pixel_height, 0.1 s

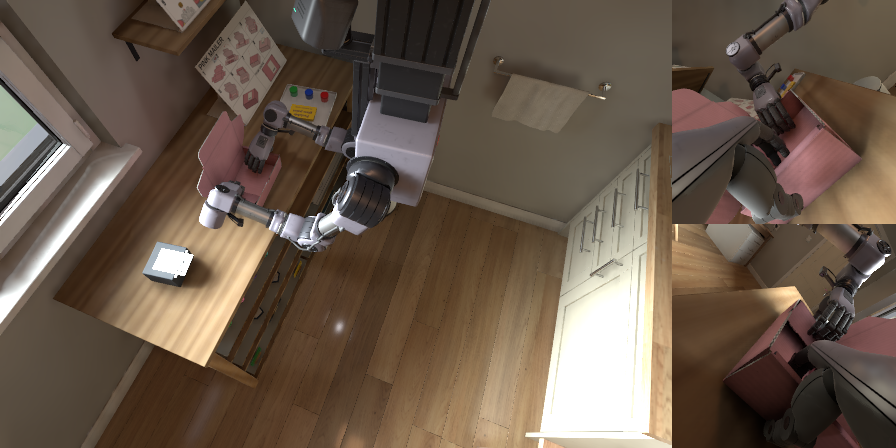R -316 1268 939, -29 96 2, -32 -8 -94, 50, tips 15 14 124, 23 80 125, 5 79 125, -14 80 122, -35 80 110. L -386 1230 751, -17 94 30, -31 24 -92, 48, tips 15 -17 124, 24 -81 126, 5 -78 125, -14 -78 122, -35 -78 109. Base. Camera 1286, -2 88 47, 100 2 0

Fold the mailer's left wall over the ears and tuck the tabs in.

R262165006500500499485t502505500i500501500m500501500r500501500l500501500 L237202031490500502499t500500500i500501500m500500500r500500500l500500500 B500500500
